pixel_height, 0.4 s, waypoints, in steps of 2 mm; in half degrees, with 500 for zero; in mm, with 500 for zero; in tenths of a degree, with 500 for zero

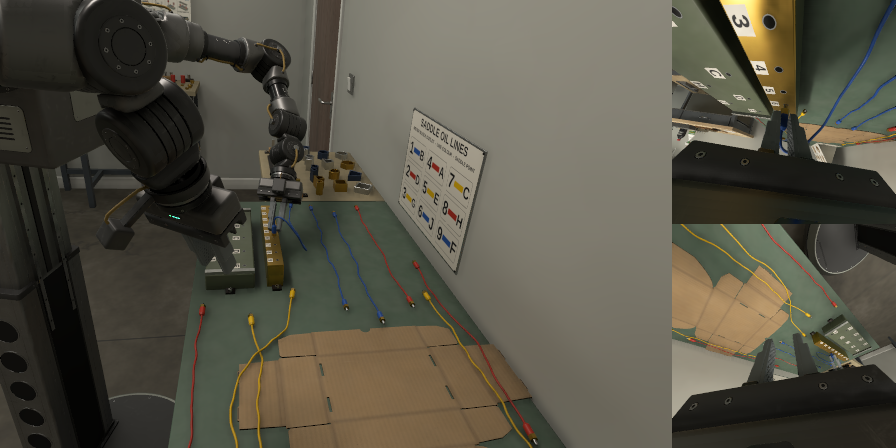R -131 307 491, 17 91 37, -91 0 41, 26. L -111 506 986, -5 70 -71, 100 0 -6, 11. Base. Camera 1496, 4 44 90, 100 -9 0

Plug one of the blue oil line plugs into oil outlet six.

R216258594 L274226493500500500489 B500500500
